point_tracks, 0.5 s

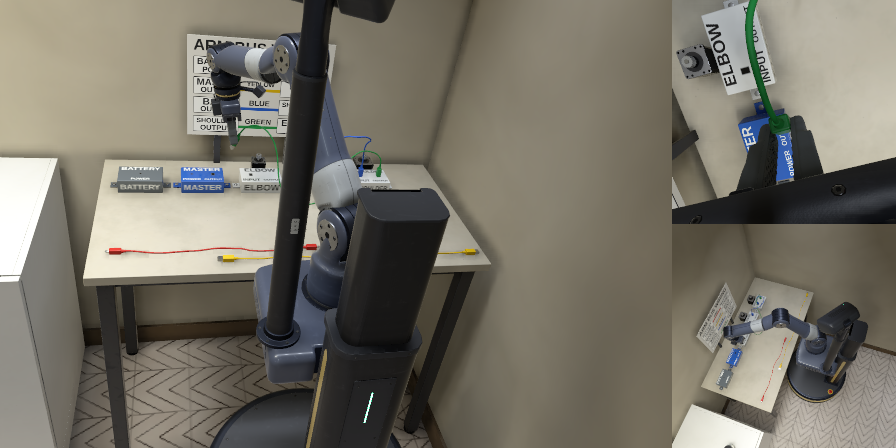R -281 -235 1564, 0 81 59, 26 57 -78, 15. Base. Camera 911, 15 -82 -56
0: (227.3, 95.6, 1.493)
1: (231.3, 134.1, 1.578)
2: (232.9, 139.8, 1.550)
base: (0.000, 0.000, 0.000)

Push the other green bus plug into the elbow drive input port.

0: (225.8, 116.6, 1.579)
1: (247.4, 148.0, 1.660)
2: (248.1, 151.3, 1.644)
